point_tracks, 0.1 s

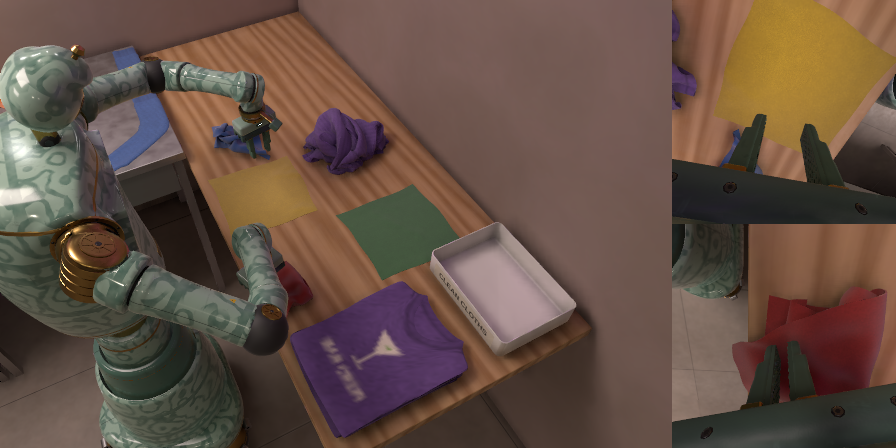R -173 170 1379, 8 63 78, 70 -59 41, 10. L -214 -209 1518, 4 64 77, -79 49 -37, 37. Base. Camera 1984, -3 -64 -77
0: (258.2, 262.8, 1.285)
1: (262.7, 293.2, 1.372)
2: (271.5, 285.7, 1.385)
10: (252.6, 115.1, 1.426)
11: (250.5, 153.4, 1.508)
12: (267.6, 144.6, 1.529)
base: (0.000, 0.000, 0.000)

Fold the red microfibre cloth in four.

0: (252.7, 260.8, 1.270)
1: (259.3, 290.9, 1.359)
2: (269.9, 282.0, 1.371)
10: (252.5, 115.1, 1.426)
11: (250.4, 153.3, 1.508)
12: (267.5, 144.5, 1.529)
